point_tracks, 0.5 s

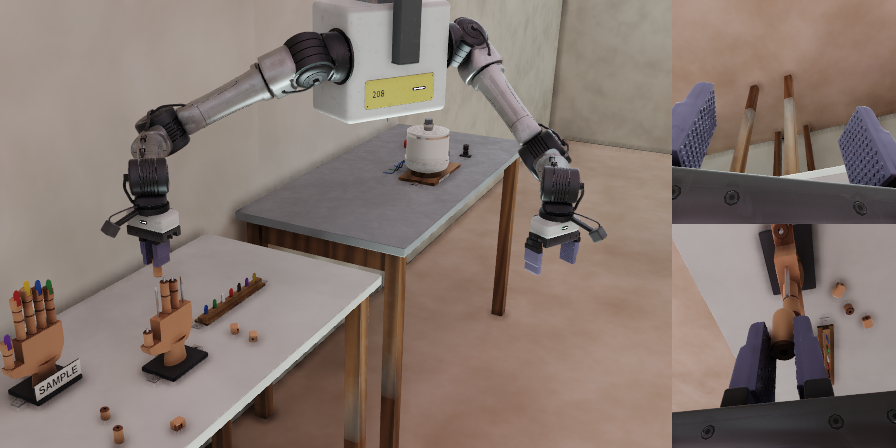R -365 68 1588, 0 93 38, -87 -18 45, 17. L 458 80 1671, 0 93 38, -85 20 -49, 94. Camera 1719, 0 -93 -38
0: (150.2, 200.9, 1.543)
1: (162.5, 258.2, 1.580)
2: (148.3, 254.4, 1.596)
10: (555.9, 207.8, 1.625)
11: (530.2, 266.2, 1.643)
12: (568.4, 254.4, 1.699)

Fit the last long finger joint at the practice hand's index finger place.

0: (147.5, 204.1, 1.543)
1: (156.1, 260.6, 1.583)
2: (148.5, 258.5, 1.592)
10: (556.1, 207.7, 1.625)
11: (530.5, 266.1, 1.643)
12: (568.6, 254.3, 1.699)
